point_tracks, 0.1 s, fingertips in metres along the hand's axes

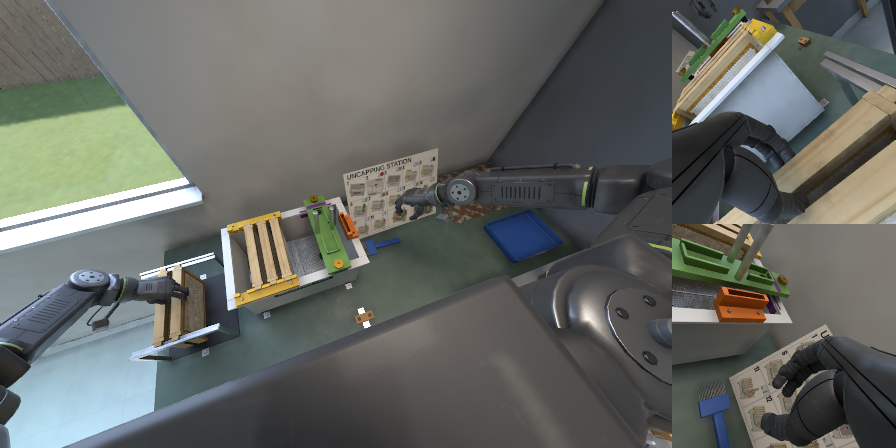R 217 -29 693, 0 54 84, -81 -49 31, 24, tips 13 21 104, 20 57 105, 5 57 105, -9 34 56, -18 33 50. L -484 229 678, 0 54 84, -94 28 -18, 30, tips 12 -18 105, 20 -61 105, 5 -61 105, -8 -34 56, -18 -32 50. Base. Head -19 57. Camera 864, 0 -54 -84
0: (417.2, 187.5, 0.592)
1: (411.7, 217.1, 0.686)
2: (398.8, 210.3, 0.700)
3 thumb: (0.013, 0.021, 0.104)
4 index: (0.020, 0.057, 0.105)
5 middle: (0.005, 0.057, 0.105)
6 ring: (-0.009, 0.034, 0.056)
7 little: (-0.018, 0.033, 0.050)
10: (147.3, 286.7, 0.577)
11: (166.2, 301.4, 0.673)
12: (183.9, 295.9, 0.682)
13 thumb: (0.012, -0.018, 0.105)
14 index: (0.020, -0.061, 0.105)
15 middle: (0.005, -0.061, 0.105)
16 ring: (-0.008, -0.034, 0.056)
17 little: (-0.018, -0.032, 0.050)
base: (0.000, 0.000, 0.000)
head: (-0.338, 0.999)

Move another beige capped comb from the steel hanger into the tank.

0: (417.2, 187.6, 0.592)
1: (411.6, 217.1, 0.686)
2: (398.8, 210.4, 0.700)
6 ring: (-0.009, 0.034, 0.055)
7 little: (-0.017, 0.033, 0.050)
10: (147.3, 286.9, 0.577)
11: (166.4, 301.5, 0.673)
12: (183.6, 296.1, 0.682)
13 thumb: (0.012, -0.021, 0.105)
14 index: (0.020, -0.058, 0.105)
15 middle: (0.005, -0.059, 0.105)
16 ring: (-0.008, -0.034, 0.055)
head: (-0.336, 0.999)
